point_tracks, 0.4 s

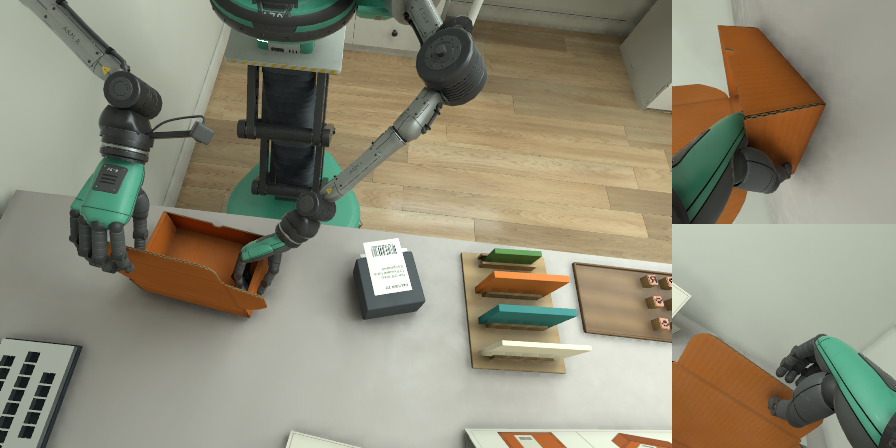R -297 44 588, -12 78 62, -14 60 -79, 26, tips 15 26 125, 21 67 125, 4 68 125, -13 68 122, -28 70 109. L -160 132 835, -13 95 28, 98 17 -13, 5, tips 11 -42 123, 21 -63 124, 4 -62 124, -12 -61 121, -27 -64 110. Base. Camera 1689, 6 -45 -89
0: (112.5, 184.3, 0.514)
1: (138.9, 243.1, 0.606)
2: (121.9, 264.1, 0.570)
3: (0.015, 0.026, 0.125)
4: (0.021, 0.067, 0.125)
5: (0.004, 0.068, 0.125)
6: (-0.013, 0.068, 0.122)
7: (-0.028, 0.070, 0.109)
10: (262.0, 232.1, 0.801)
11: (263.5, 288.2, 0.833)
12: (251.9, 285.9, 0.837)
13: (0.011, -0.042, 0.123)
14: (0.021, -0.063, 0.124)
15: (0.004, -0.062, 0.124)
16: (-0.012, -0.061, 0.121)
17: (-0.027, -0.064, 0.110)
base: (0.000, 0.000, 0.000)

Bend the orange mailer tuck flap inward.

0: (111.7, 187.3, 0.514)
1: (136.7, 247.5, 0.603)
2: (123.1, 264.5, 0.574)
3: (0.015, 0.032, 0.125)
4: (0.021, 0.062, 0.125)
5: (0.004, 0.062, 0.125)
6: (-0.013, 0.062, 0.122)
7: (-0.028, 0.065, 0.109)
10: (262.5, 234.3, 0.811)
11: (262.4, 289.6, 0.843)
12: (253.0, 287.7, 0.845)
13: (0.017, -0.058, 0.116)
14: (0.021, -0.060, 0.123)
15: (0.004, -0.058, 0.123)
16: (-0.012, -0.060, 0.121)
